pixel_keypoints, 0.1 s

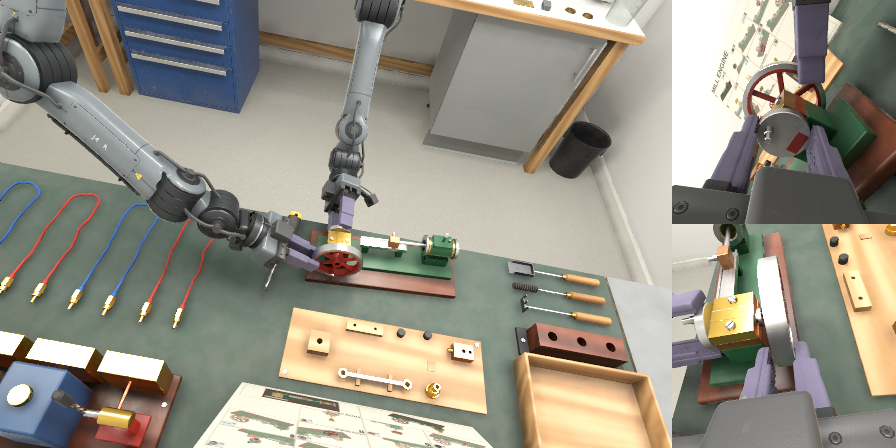R -50 71 826, 77 43 47, -6 79 -61, 21. L 8 12 874, -6 79 -61, -42 53 74, 47. Base. Camera 768, 13 -60 -79

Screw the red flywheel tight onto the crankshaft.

R425514500476540497474560503 L506445500497516496509496504 B500500500
